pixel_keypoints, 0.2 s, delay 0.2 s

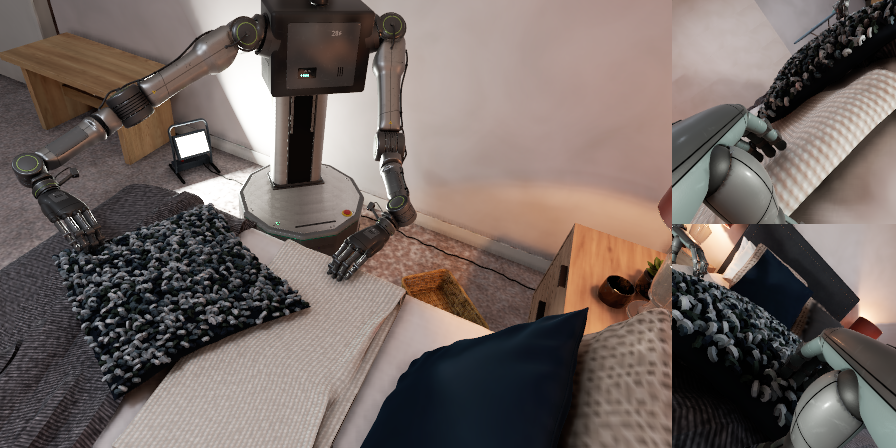R -665 49 1236, 26 90 35, 76 4 -65, 80, tips 18 6 148, 25 105 149, 5 104 149, -14 106 145, -32 105 130. L 25 136 1367, -41 84 35, 62 -2 78, 95, tips 18 1 148, 25 -112 150, 5 -112 149, -15 -113 145, -33 -114 127. Camera 1572, 10 -75 -66

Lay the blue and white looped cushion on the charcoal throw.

R235464499247523501263527497t500500500i500500500m501505500r500500500l500502499 L525517501518564498496569503t500497500i500502500m500505500r500504500l500501501
